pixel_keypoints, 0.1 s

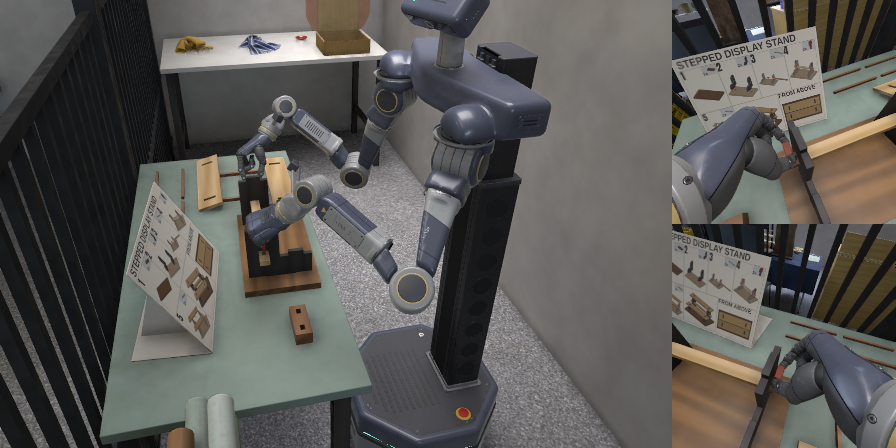R -248 -132 1581, 8 99 10, -98 9 -17, 8, tips 15 31 124, 15 62 125, 7 45 62, -10 43 56, -22 42 51. L -183 31 1331, -9 50 86, 98 -11 17, 7, tips 15 -31 124, 16 -62 125, 7 -45 62, -11 -43 56, -22 -42 51. Base. Camera 916, 0 -84 -55

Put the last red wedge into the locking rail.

R412375499420435499413436500t502520493i503480492m500500500r500500500l500500500 L425481505431517505423518505t503478492i503521492m500500501r500500500l501501500 B500500500
